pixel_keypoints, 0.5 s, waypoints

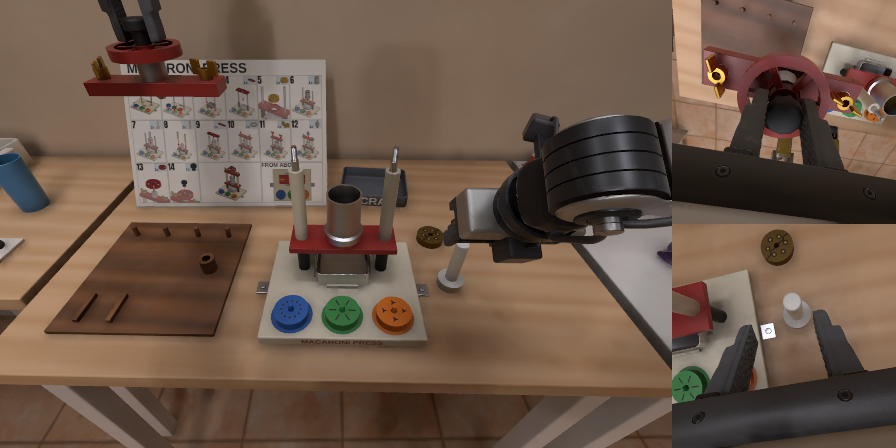R 182 18 418, 1 26 97, 100 2 -1, 49. L -227 -225 363, 0 76 64, 100 1 -2, 28. Base. Head 0 40. Camera 1204, 0 -76 -64

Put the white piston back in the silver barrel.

R688487536612523527663524526 L250077494319205495286205494 B500500500 E501500
